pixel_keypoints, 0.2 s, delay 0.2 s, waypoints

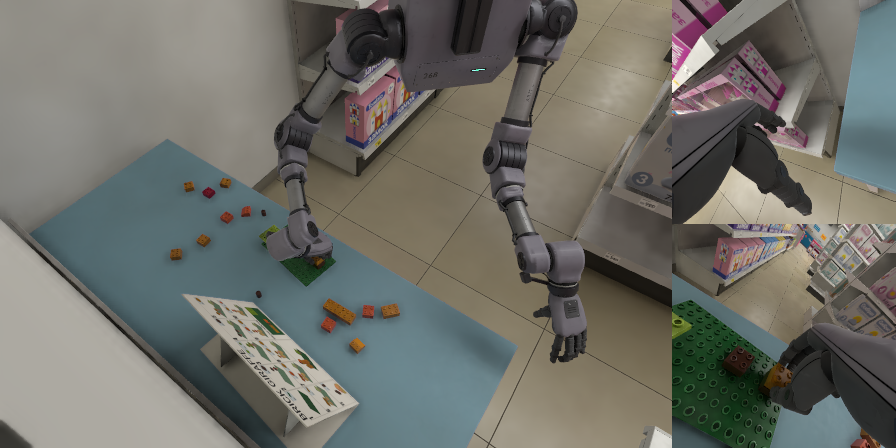R -58 101 1288, 7 61 79, 71 -59 39, 25, tips 15 27 124, 22 67 125, 5 66 125, -12 43 56, -28 40 51. L 529 280 1049, 4 61 79, -14 -78 61, 96, tips 15 12 123, 26 -105 124, 5 -106 125, -16 -106 122, -40 -102 103. Base. Camera 1121, -4 -61 -79

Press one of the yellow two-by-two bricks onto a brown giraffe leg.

R478518511478555513484547508t504537484i498479493m500481493r500499501l500499501 L727633499699633500719698499 B500500500
